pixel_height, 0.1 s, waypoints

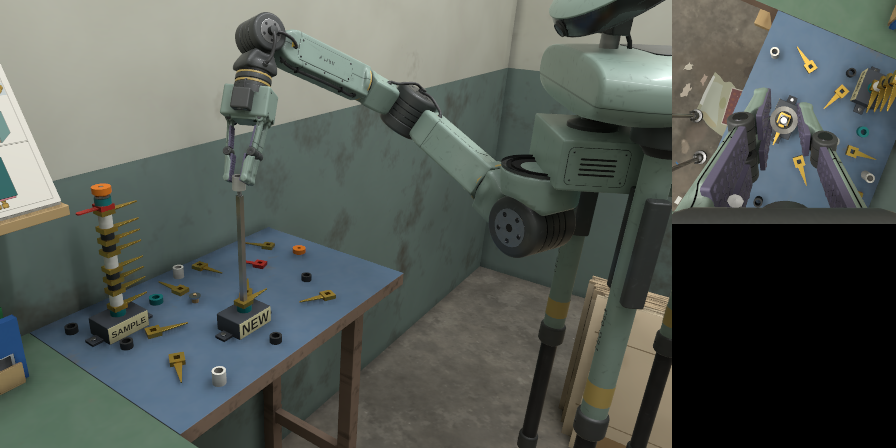R -158 301 936, -11 87 -48, -97 0 23, 22. Base. Camera 608, 1 39 92, 100 -3 0

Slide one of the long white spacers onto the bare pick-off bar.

R238177296500500500490 B500500500
